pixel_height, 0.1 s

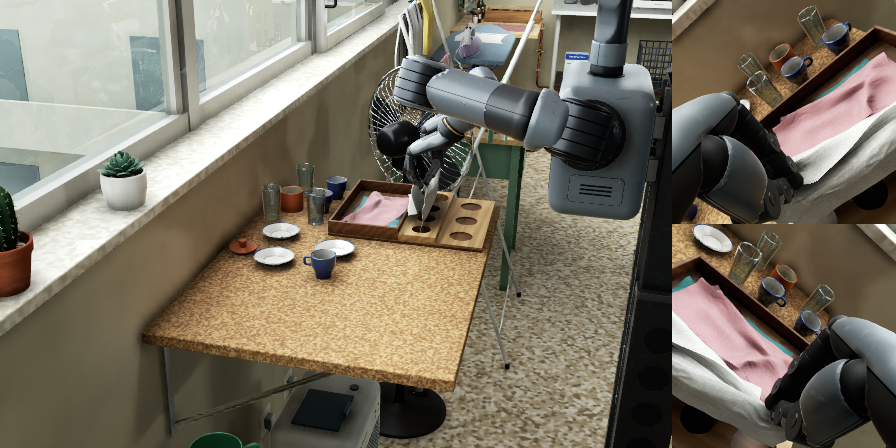R 254 651 1976, 0 100 -3, -97 1 22, 0, tips 15 41 121, 23 47 124, 6 50 126, -13 48 121. L 210 651 1817, 0 100 3, 94 1 -33, 0, tips 13 -42 120, 23 -44 123, 6 -57 122, -13 -47 121. Base. Camera 794, 0 39 92, 100 0 0

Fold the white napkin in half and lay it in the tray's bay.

R433165124t506524488i499482491m500488493r500500500 L422187124t507479490i499515492m500505498r500500500 B500500500
